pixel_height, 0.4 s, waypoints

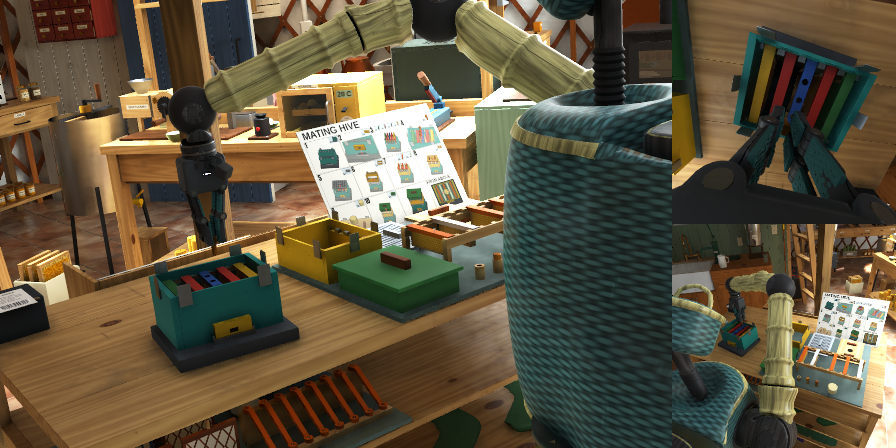R -281 458 1598, 1 100 0, -90 1 -44, 11. Base. Camera 654, -3 28 96, 99 10 0

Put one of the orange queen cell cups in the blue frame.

R202247169500501501496 B500500500
